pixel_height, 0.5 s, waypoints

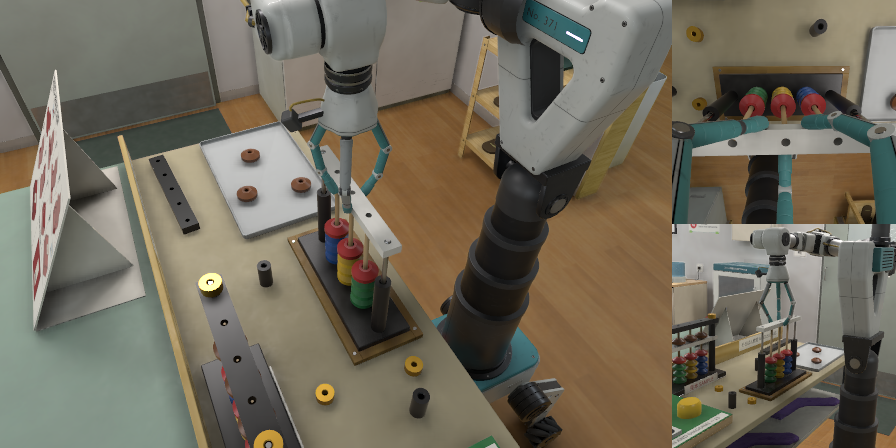R 21 528 581, 2 100 5, 9 -5 99, 39, tips 0 -26 198, 23 14 199, -21 14 200. Base. Camera 765, 0 71 70, 100 0 0

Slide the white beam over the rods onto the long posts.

R347204217500500500485t500503499i495504499m515490495 B500500500
